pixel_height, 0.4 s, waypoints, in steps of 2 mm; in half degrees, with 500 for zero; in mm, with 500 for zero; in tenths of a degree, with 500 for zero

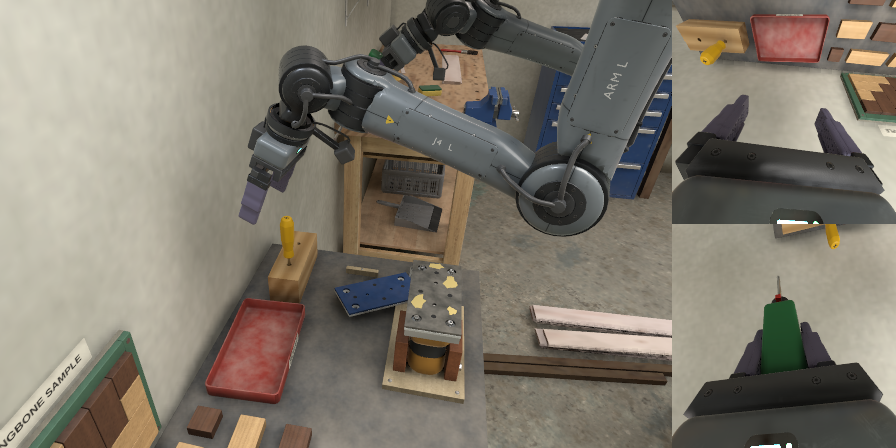R 59 288 1001, -74 66 13, -18 0 -98, 46. L -112 373 649, -35 93 12, -33 0 -94, 94. Base. Camera 1564, 0 55 84, 100 0 0

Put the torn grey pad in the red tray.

R363079638500500500490 L264197595500500500500 B502512446
